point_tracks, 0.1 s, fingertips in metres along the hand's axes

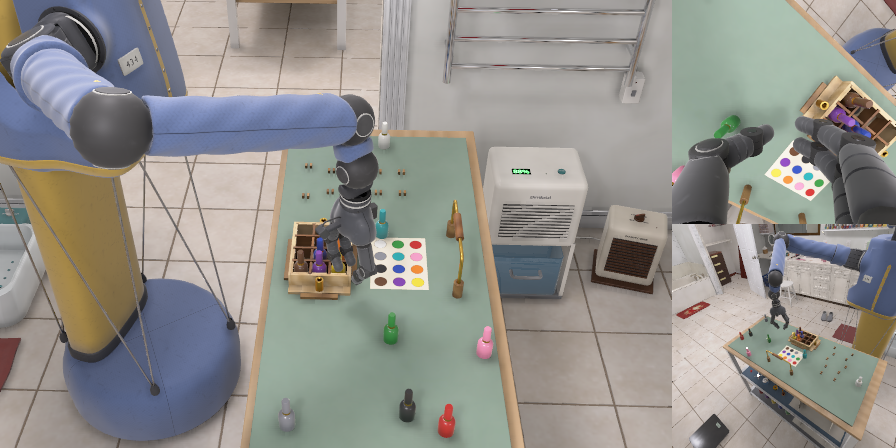R 30 89 1676, -3 73 69, -52 -60 61, 26, tips 0 -25 176, 15 24 178, -15 23 178. Base. Camera 1309, 0 -75 -66
0: (352.7, 224.1, 1.594)
1: (356.1, 274.1, 1.662)
2: (344.0, 259.9, 1.690)
3 thumb: (0.000, -0.025, 0.176)
4 index: (0.015, 0.024, 0.178)
5 middle: (-0.015, 0.023, 0.178)
base: (0.000, 0.000, 0.000)

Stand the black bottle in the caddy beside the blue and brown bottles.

0: (363.2, 241.3, 1.557)
1: (367.2, 292.2, 1.624)
2: (354.8, 277.9, 1.653)
3 thumb: (0.000, -0.024, 0.177)
4 index: (0.015, 0.023, 0.178)
5 middle: (-0.015, 0.024, 0.178)
